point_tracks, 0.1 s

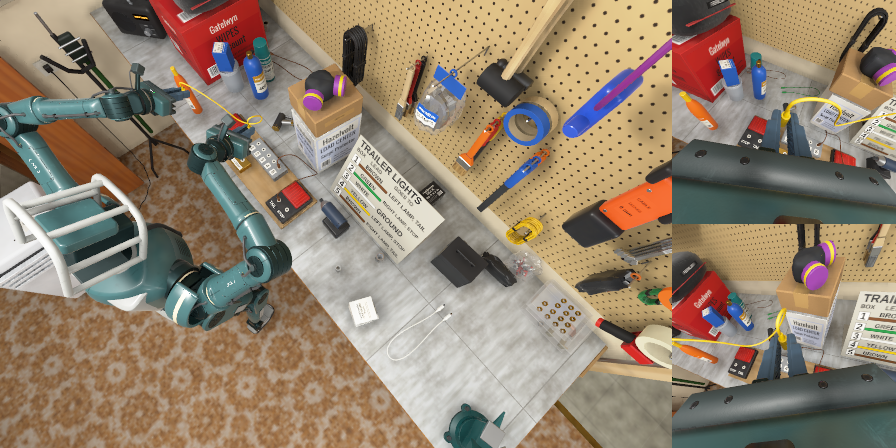R -256 -274 955, 33 -56 76, 91 40 -10, 10. L -472 -406 1013, 49 -47 73, 80 57 -17, 11. Base. Camera 1274, 0 -32 -95
0: (222.9, 144.5, 0.864)
1: (242.6, 127.1, 0.957)
2: (251.8, 130.9, 0.954)
10: (147.0, 99.1, 0.925)
11: (186.0, 94.1, 1.010)
12: (178.8, 89.1, 1.015)
base: (0.000, 0.000, 0.000)

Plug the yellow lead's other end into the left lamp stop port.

0: (222.8, 144.5, 0.864)
1: (244.0, 127.7, 0.956)
2: (250.1, 130.2, 0.954)
10: (147.0, 99.1, 0.925)
11: (184.7, 93.2, 1.011)
12: (180.0, 89.9, 1.014)
base: (0.001, 0.017, 0.007)
